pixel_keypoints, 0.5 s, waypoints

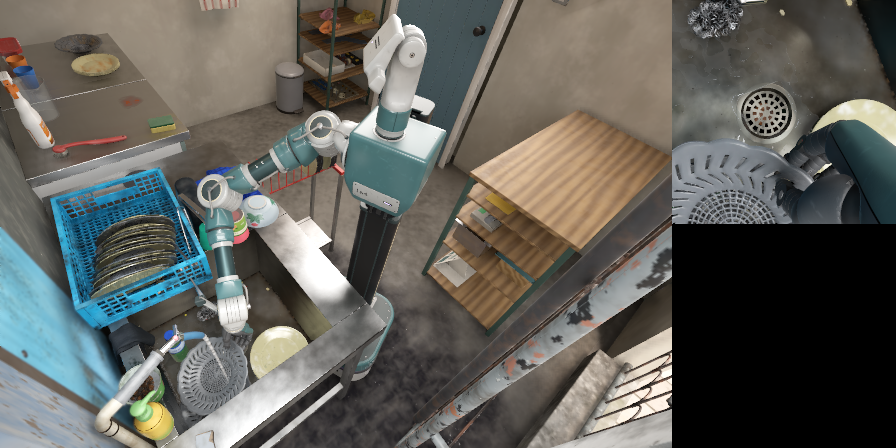R -335 383 1067, -35 91 21, 18 -15 97, 0, tips 17 60 118, 21 71 125, 4 69 124, -13 68 121, -27 69 109. Base. Camera 1251, 9 -66 -75

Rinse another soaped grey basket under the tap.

R404601436391661429398659428t501510493i500488497m501494498r500499500l500501500 B500500500
